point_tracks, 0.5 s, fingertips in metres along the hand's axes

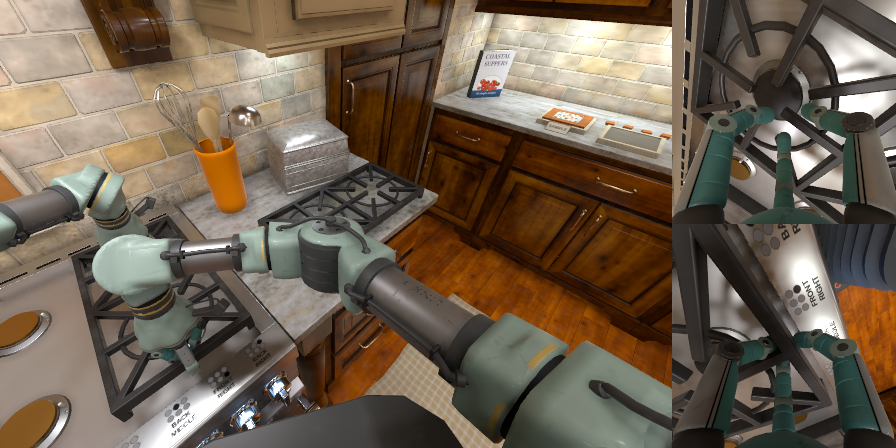R -276 250 524, 4 82 57, -28 56 -78, 10, tips 0 -13 145, 18 11 145, -5 2 146. L -497 80 695, -25 60 76, 95 0 31, 34, tips 0 31 146, 18 -10 145, -20 -12 145. Base. Head -14 41. Camera 589, 0 -75 -66
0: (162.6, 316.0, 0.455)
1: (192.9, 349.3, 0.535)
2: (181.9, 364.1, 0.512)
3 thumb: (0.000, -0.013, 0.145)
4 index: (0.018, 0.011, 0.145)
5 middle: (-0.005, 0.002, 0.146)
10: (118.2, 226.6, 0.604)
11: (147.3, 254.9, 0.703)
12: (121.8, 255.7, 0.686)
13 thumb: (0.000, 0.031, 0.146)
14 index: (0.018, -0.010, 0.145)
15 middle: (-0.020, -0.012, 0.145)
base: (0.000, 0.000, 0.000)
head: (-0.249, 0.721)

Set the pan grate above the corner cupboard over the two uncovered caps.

0: (166.3, 322.5, 0.466)
1: (195.9, 352.0, 0.550)
2: (183.5, 369.2, 0.523)
3 thumb: (0.000, 0.009, 0.132)
4 index: (-0.011, -0.007, 0.126)
5 middle: (0.022, -0.013, 0.121)
10: (79.0, 261.7, 0.476)
11: (122.5, 290.3, 0.576)
12: (88.8, 294.9, 0.556)
13 thumb: (0.000, 0.026, 0.147)
14 index: (0.022, -0.013, 0.147)
15 middle: (-0.022, -0.013, 0.147)
base: (0.000, 0.000, 0.001)
